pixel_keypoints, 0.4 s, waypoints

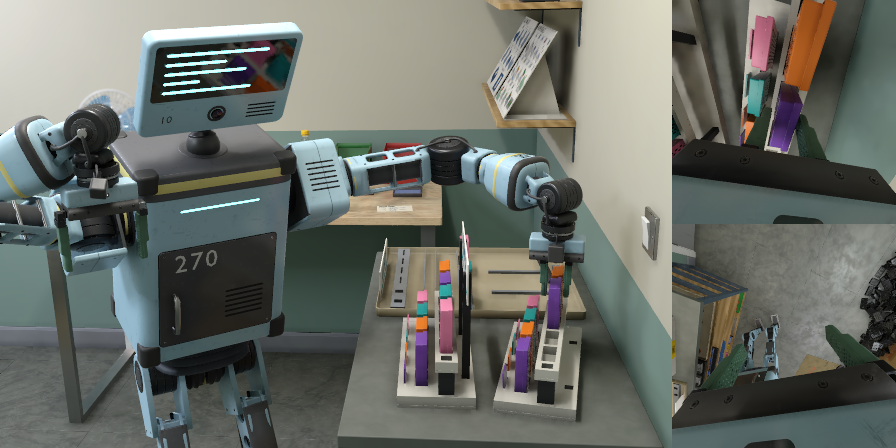R -370 52 1352, 2 96 28, -87 16 -47, 110. L 469 141 1796, 4 95 30, 95 6 -30, 34. Base. Camera 833, -3 -96 -28

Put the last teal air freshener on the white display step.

R263439500 L719504497732585496703582498 B500500500
